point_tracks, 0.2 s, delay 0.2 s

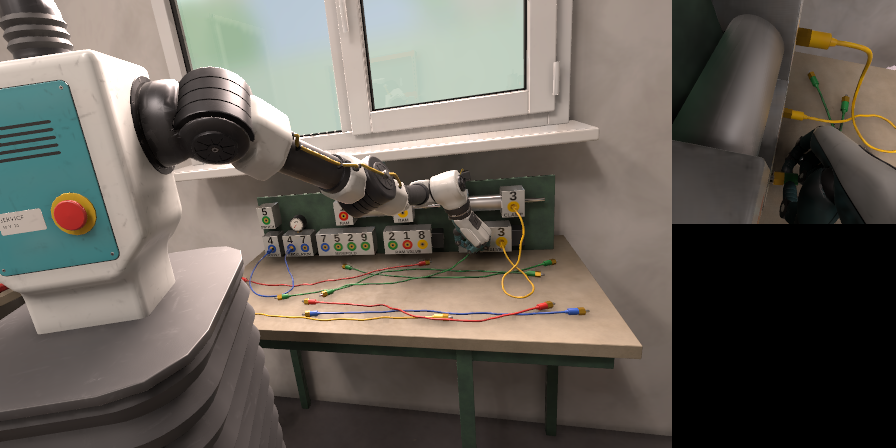R 372 69 1094, -4 66 75, 86 40 -32, 0, tips 9 38 105, 18 57 108, 7 45 62, -10 43 56, -22 42 51. Base. Camera 478, -14 -95 -29
0: (480.4, 218.8, 1.004)
1: (463.5, 245.9, 1.097)
2: (470.4, 248.9, 1.090)
3: (0.009, 0.038, 0.105)
4: (0.018, 0.057, 0.108)
5: (0.007, 0.045, 0.062)
6: (-0.010, 0.043, 0.056)
7: (-0.022, 0.042, 0.051)
base: (0.000, 0.000, 0.000)

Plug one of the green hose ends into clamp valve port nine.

0: (477.4, 215.4, 1.014)
1: (461.2, 242.2, 1.108)
2: (468.0, 245.2, 1.102)
3: (0.021, 0.063, 0.086)
4: (0.025, 0.029, 0.085)
7: (-0.021, 0.041, 0.051)
